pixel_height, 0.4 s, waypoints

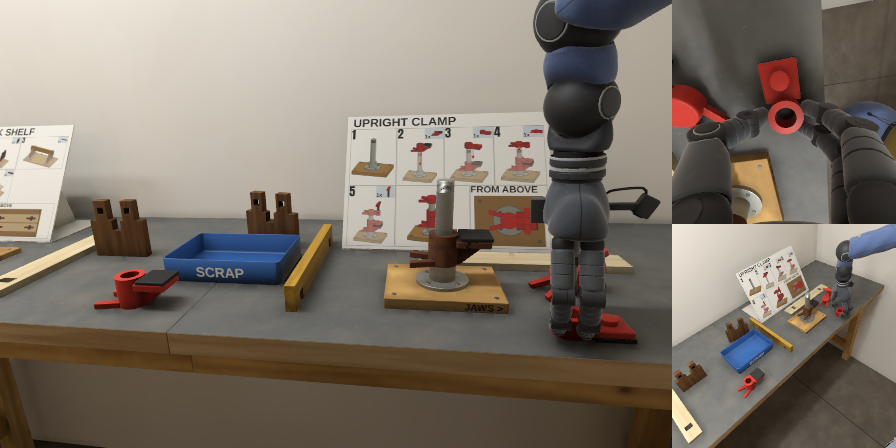R 298 281 506, 6 100 -2, -37 0 -93, 38, tips 0 -31 176, 15 30 178, -15 29 178. Base. Camera 311, -1 29 96, 100 3 0

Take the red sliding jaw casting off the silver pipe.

R570272083499500499524t500487500i500512499m500512500 B500500500
